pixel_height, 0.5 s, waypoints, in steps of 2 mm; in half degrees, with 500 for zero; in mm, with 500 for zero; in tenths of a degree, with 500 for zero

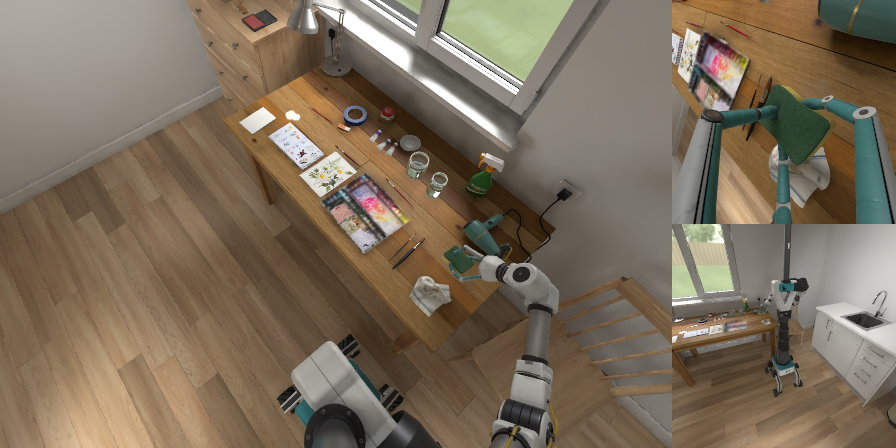R 424 1099 416, -34 78 52, 44 62 -65, 39, tips 0 -15 199, 29 16 199, -27 14 199. Base. Camera 1966, 0 89 45, 100 0 0

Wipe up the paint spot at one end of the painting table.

R471285463492529498484t500504499i495498499m506498498 B500500500
